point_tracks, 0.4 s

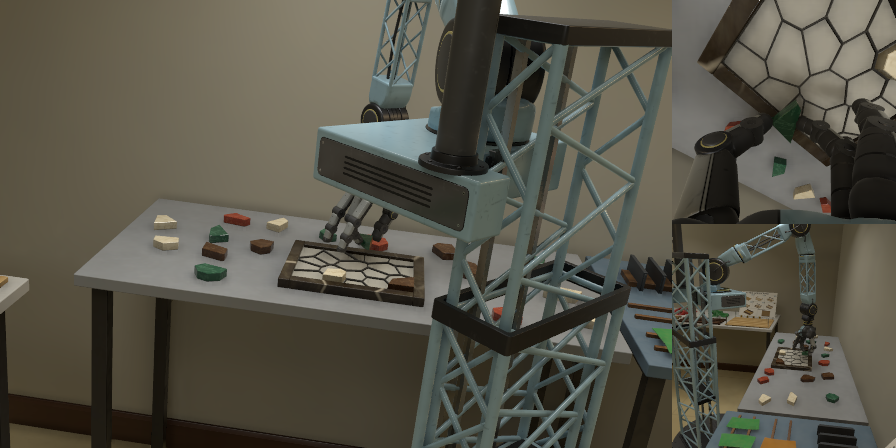R 76 24 1814, -12 92 36, -81 12 -58, 30, tips 0 -28 176, 30 97 176, 0 26 178, -30 95 176. Base. Camera 681, 11 -94 -33
0: (374.0, 185.6, 1.771)
1: (375.2, 231.8, 1.829)
2: (358.6, 234.6, 1.800)
3: (0.000, -0.028, 0.176)
4: (0.030, 0.097, 0.176)
5: (0.000, 0.026, 0.178)
6: (-0.030, 0.095, 0.176)
base: (0.000, 0.000, 0.000)

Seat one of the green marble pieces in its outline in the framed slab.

0: (366.7, 186.4, 1.767)
1: (365.1, 232.7, 1.823)
2: (354.6, 235.5, 1.798)
3: (0.000, -0.019, 0.174)
5: (0.000, 0.014, 0.175)
